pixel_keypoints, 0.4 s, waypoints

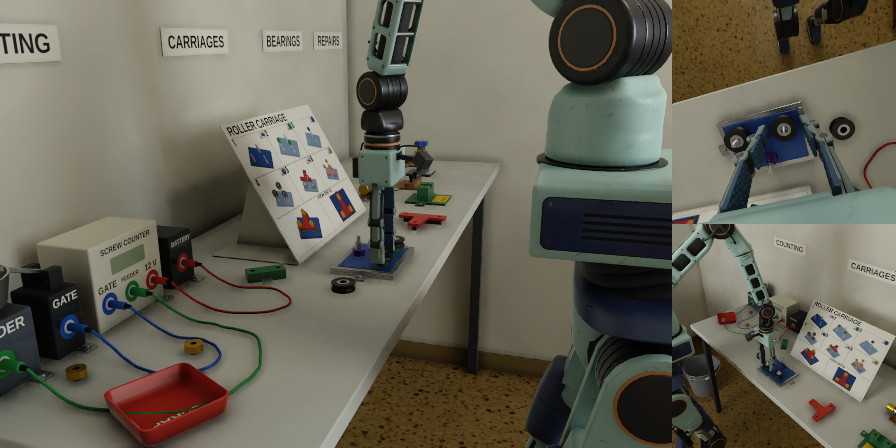R 85 41 1137, 2 96 28, -35 27 -90, 55. Base. Camera 1206, -3 -96 -28

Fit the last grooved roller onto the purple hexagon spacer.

R545420495551508495539526495 B500500500
